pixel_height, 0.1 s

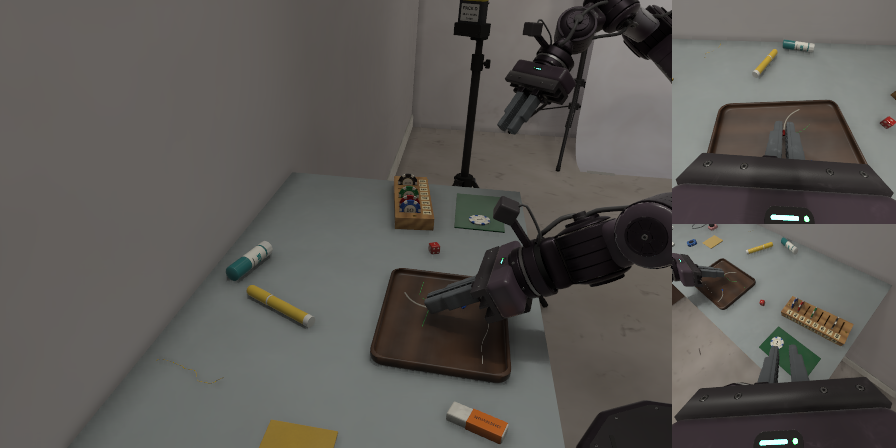R 319 292 1001, -57 74 -35, -53 0 85, 14. L 137 426 626, -76 56 32, 39 -1 92, 5. Camera 462, 0 44 90, 100 0 0

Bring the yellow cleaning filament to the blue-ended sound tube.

L436295047512498489502
